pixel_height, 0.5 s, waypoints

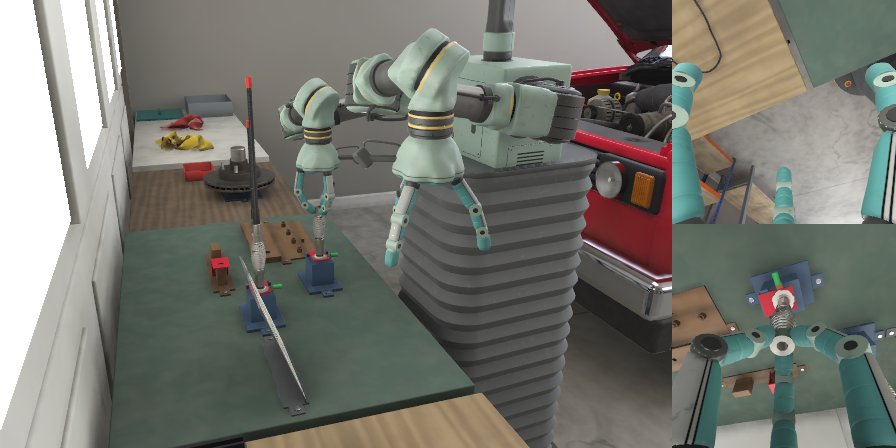R -40 430 1243, 0 100 0, -47 0 -88, 15, tips 0 -17 146, 13 7 146, -12 7 146. L 125 314 773, 0 100 0, -36 0 93, 142, tips 0 82 147, 71 -41 147, -71 -41 147. Base. Camera 617, 0 35 94, 100 0 0

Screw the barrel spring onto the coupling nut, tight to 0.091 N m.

R318206188500499500486t500501499i498499499m501498499 L424237303 B500500500
